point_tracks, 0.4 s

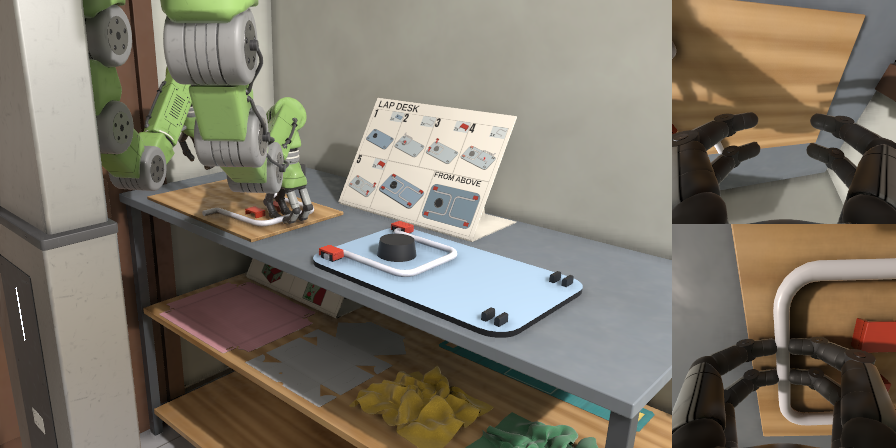R -115 -5 1595, 0 95 33, -69 -23 68, 8, tips 18 -13 129, 18 11 129, -18 11 129, -18 -13 129. L -346 -165 1755, 8 78 62, -71 -39 59, 52, tips 19 34 133, 18 -34 133, -18 -34 133, -18 34 133. Base. Camera 518, 0 -95 -32
0: (286.0, 172.6, 1.556)
1: (290.9, 222.2, 1.585)
2: (283.5, 219.5, 1.604)
3: (0.018, -0.013, 0.129)
4: (0.018, 0.011, 0.129)
5: (-0.018, 0.011, 0.129)
6: (-0.018, -0.013, 0.129)
10: (195.1, 121.0, 1.680)
11: (196.7, 156.2, 1.776)
12: (212.8, 165.3, 1.733)
13: (0.019, 0.034, 0.133)
14: (0.018, -0.034, 0.133)
15: (-0.018, -0.034, 0.133)
16: (-0.018, 0.034, 0.133)
base: (0.000, 0.000, 0.000)

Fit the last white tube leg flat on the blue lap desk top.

0: (286.2, 148.1, 1.536)
1: (290.3, 198.4, 1.569)
2: (284.4, 196.8, 1.581)
3: (0.018, -0.001, 0.121)
4: (0.018, -0.009, 0.116)
5: (-0.018, -0.009, 0.116)
6: (-0.018, 0.008, 0.117)
10: (195.0, 121.0, 1.680)
11: (196.6, 156.1, 1.776)
12: (212.8, 165.2, 1.733)
13: (0.018, 0.035, 0.133)
